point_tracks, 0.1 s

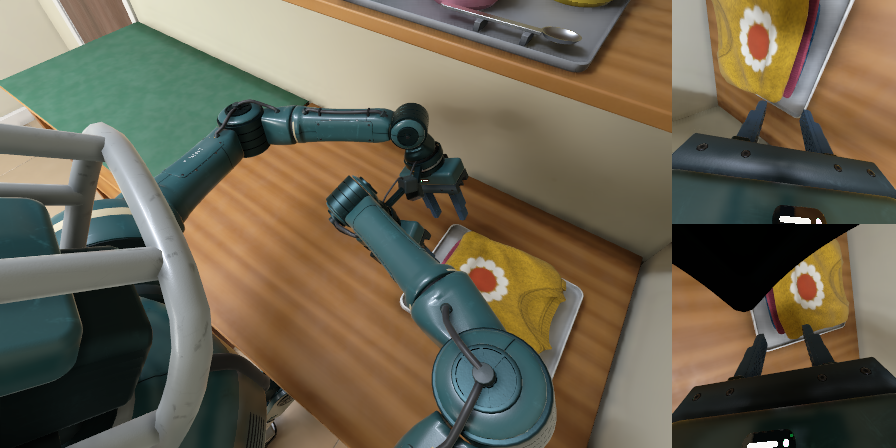R 152 69 642, 61 49 62, 68 8 -73, 50. L 228 -25 708, 50 68 54, -68 -9 73, 48. Base. Camera 1492, -1 -59 -81
0: (383.2, 229.4, 0.567)
1: (402.2, 257.6, 0.667)
2: (434.8, 263.8, 0.616)
10: (426.9, 165.2, 0.643)
11: (433.2, 209.8, 0.733)
12: (463.7, 211.9, 0.683)
base: (0.000, 0.000, 0.000)

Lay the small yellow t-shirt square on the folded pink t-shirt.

0: (387.4, 228.0, 0.552)
1: (404.6, 256.1, 0.654)
2: (438.6, 262.9, 0.604)
10: (431.1, 162.5, 0.628)
11: (434.5, 207.7, 0.721)
12: (468.4, 210.5, 0.669)
